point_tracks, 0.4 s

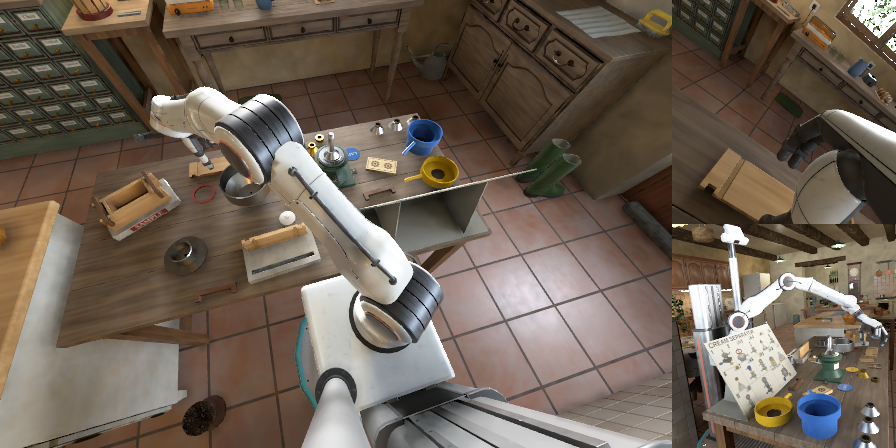R -462 -254 898, -1 47 88, -26 -85 45, 79, tips 21 16 176, 34 116 178, 9 117 178, -14 57 94, -30 55 84. Base. Camera 739, 0 -47 -88
0: (191.0, 126.2, 0.792)
1: (208.1, 163.2, 0.876)
2: (207.5, 143.5, 0.921)
3: (0.021, 0.016, 0.176)
4: (0.034, 0.116, 0.178)
5: (0.009, 0.117, 0.178)
6: (-0.014, 0.057, 0.094)
7: (-0.030, 0.055, 0.084)
base: (0.000, 0.000, 0.000)

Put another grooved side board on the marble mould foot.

0: (194.0, 132.1, 0.807)
1: (210.5, 167.8, 0.892)
2: (209.4, 147.9, 0.936)
6: (-0.014, 0.058, 0.093)
